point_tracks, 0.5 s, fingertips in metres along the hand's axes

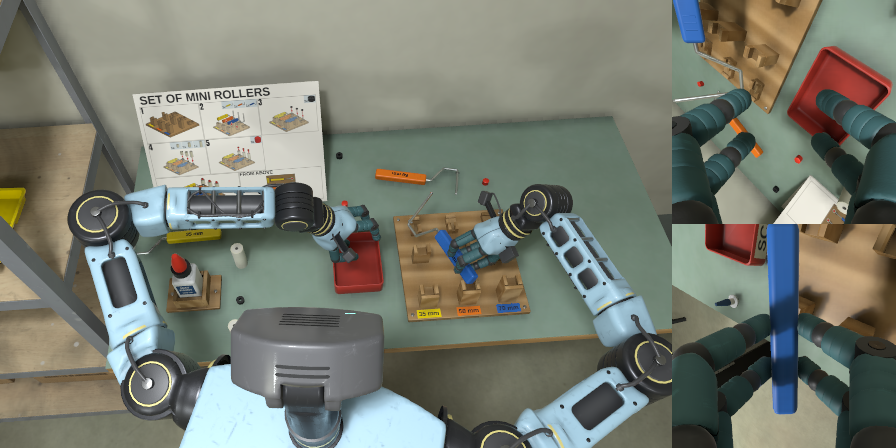R 253 73 1126, -52 50 70, 81 2 59, 12, tips 19 -14 130, 19 14 131, -19 14 131, -19 -14 130. L 47 31 1118, 54 27 80, -71 66 25, 44, tips 19 30 131, 19 -30 131, -19 -30 131, -19 30 131. Base. Camera 1992, -2 -54 -84
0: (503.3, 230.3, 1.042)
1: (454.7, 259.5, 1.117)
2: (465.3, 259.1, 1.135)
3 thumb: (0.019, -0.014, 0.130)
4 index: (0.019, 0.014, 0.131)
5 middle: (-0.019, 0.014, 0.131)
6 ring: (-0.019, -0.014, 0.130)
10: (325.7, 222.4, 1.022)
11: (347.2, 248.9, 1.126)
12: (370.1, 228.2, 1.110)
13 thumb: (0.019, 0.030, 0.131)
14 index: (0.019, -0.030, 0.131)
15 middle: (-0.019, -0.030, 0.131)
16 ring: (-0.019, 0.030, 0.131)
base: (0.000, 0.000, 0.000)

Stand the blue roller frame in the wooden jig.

0: (531.0, 233.6, 1.049)
1: (505.9, 251.8, 1.162)
2: (515.3, 251.1, 1.162)
3 thumb: (0.019, 0.016, 0.111)
4 index: (0.019, -0.030, 0.094)
5 middle: (-0.019, -0.030, 0.094)
6 ring: (-0.019, 0.030, 0.094)
10: (315.2, 219.2, 1.028)
11: (332.3, 247.9, 1.134)
12: (356.4, 228.1, 1.122)
14 index: (0.019, -0.031, 0.131)
15 middle: (-0.019, -0.031, 0.131)
